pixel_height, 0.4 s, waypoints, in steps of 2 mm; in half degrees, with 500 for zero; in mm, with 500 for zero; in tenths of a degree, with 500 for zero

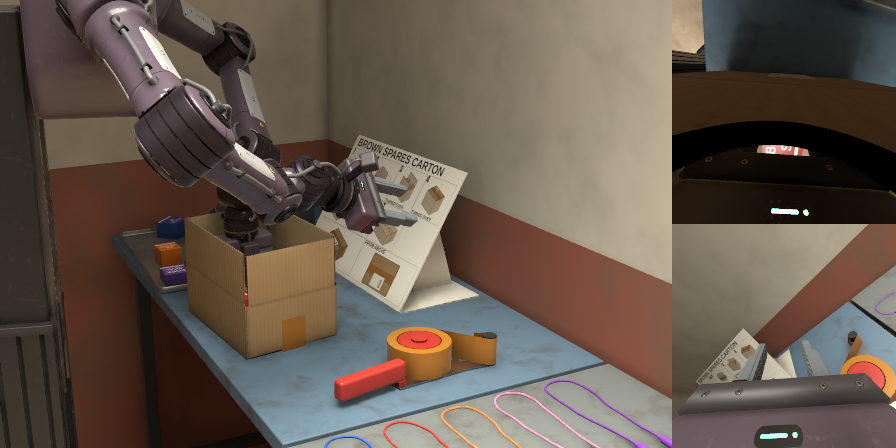R 106 413 1431, 78 33 54, 24 64 -73, 50. L -185 652 1648, 0 100 0, 85 0 53, 55. Base. Camera 1511, 0 30 96, 100 1 0

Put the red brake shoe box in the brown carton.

R402204549500500500500 L243297425500500500490 B500500500
